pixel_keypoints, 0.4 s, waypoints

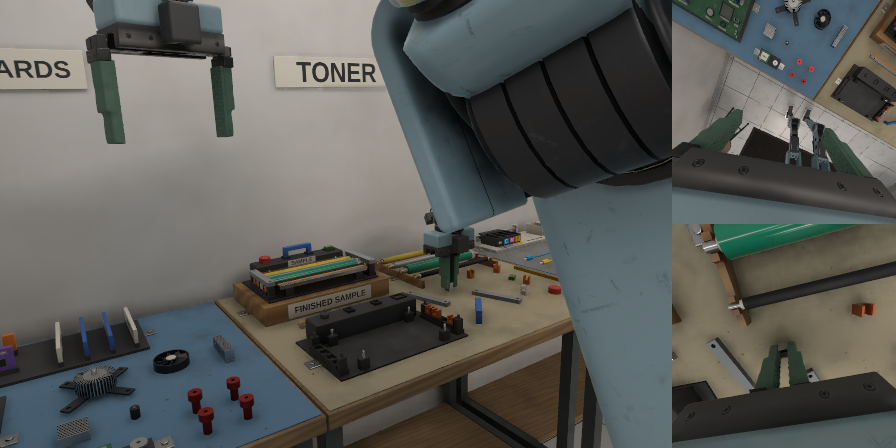R 256 131 1079, 5 98 21, 85 -15 50, 12. L -166 -98 491, 5 98 21, 69 -18 70, 110. Base. Camera 384, -5 -98 -21

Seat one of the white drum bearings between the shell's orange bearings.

R611503498608582500615579495 L324170500 B500500500
